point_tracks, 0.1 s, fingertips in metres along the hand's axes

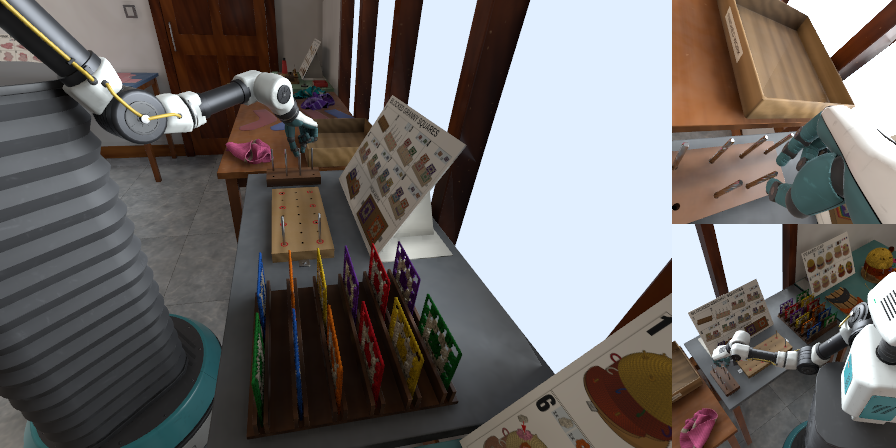R -111 -223 947, 0 80 60, 51 -52 69, 6, tips 15 31 124, 15 62 126, 6 43 74, -10 40 66, -22 39 60. Base. Camera 445, 3 -83 -56
0: (295.7, 109.3, 0.875)
1: (296.1, 151.1, 0.937)
2: (301.2, 148.1, 0.956)
3 thumb: (0.015, 0.031, 0.124)
4 index: (0.015, 0.062, 0.126)
5 middle: (0.006, 0.043, 0.074)
6 ring: (-0.010, 0.040, 0.066)
7 little: (-0.022, 0.039, 0.060)
base: (0.000, 0.000, 0.000)

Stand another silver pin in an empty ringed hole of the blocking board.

0: (296.1, 114.0, 0.882)
1: (296.4, 155.1, 0.945)
2: (301.5, 152.0, 0.963)
7 little: (-0.021, 0.039, 0.059)
